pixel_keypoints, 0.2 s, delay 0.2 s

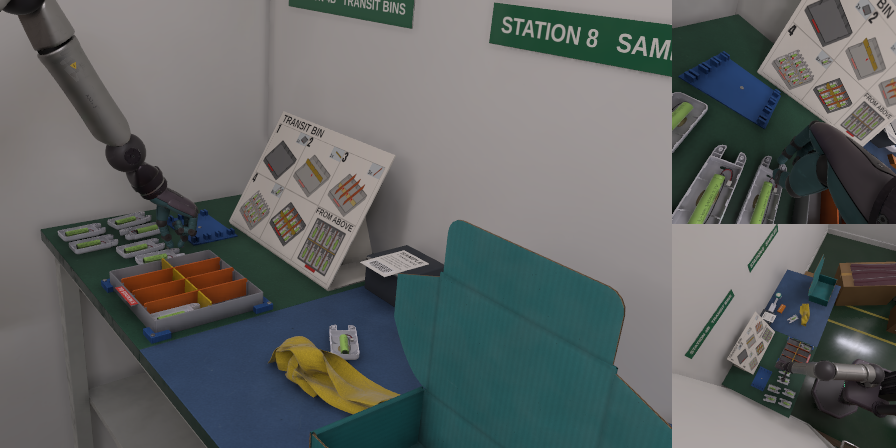R -344 41 1520, -11 94 34, 85 -8 52, 0, tips 15 35 124, 16 59 126, 7 43 74, -10 40 66, -21 39 60. Base. Camera 651, 5 -93 -37

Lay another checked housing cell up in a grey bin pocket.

R342452501337532502343530499t500500500i500500500m500500499r500500500l500500500 B500500500
